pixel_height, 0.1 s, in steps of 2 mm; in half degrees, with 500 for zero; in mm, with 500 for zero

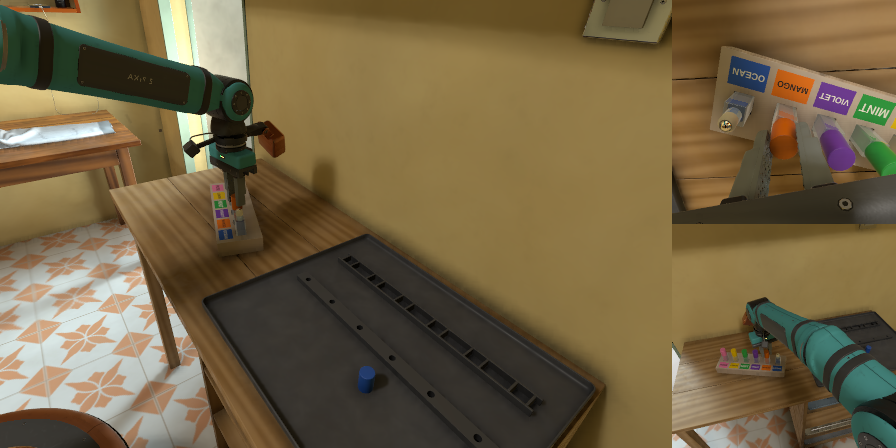R -212 406 779, 0 100 0, -74 0 67, 23. Camera 1278, 2 51 86, 100 -5 0

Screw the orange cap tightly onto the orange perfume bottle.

R235197435501573499494
